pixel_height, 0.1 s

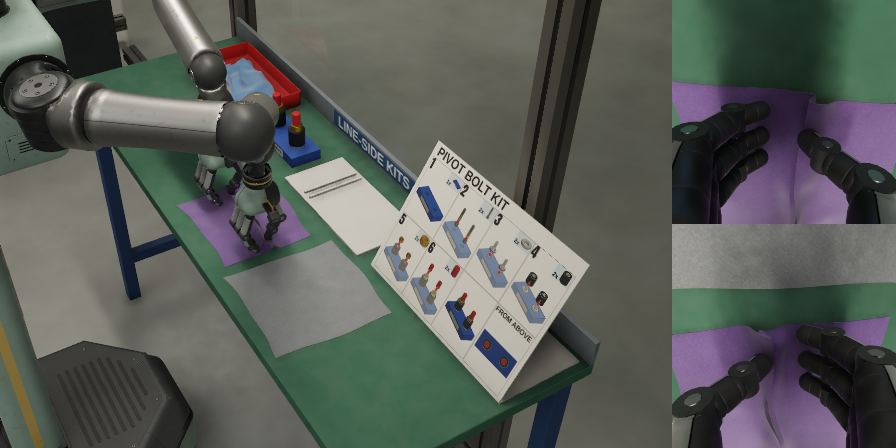R -160 1197 1390, -2 100 -1, -87 -2 -49, 21, tips 0 -19 144, 23 19 146, 0 19 146, -23 19 146. L -254 1198 1548, -1 100 0, 86 1 51, 22, tips 0 20 144, 23 -20 146, 0 -19 146, -23 -20 146. Base. Camera 1224, 0 64 77, 100 0 0

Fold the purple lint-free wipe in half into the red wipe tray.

R259237023500500500498t500500501i500499500m500499500r500500500 L223191025500500500497t500498500i500502499m500502500r500502499 B500500500
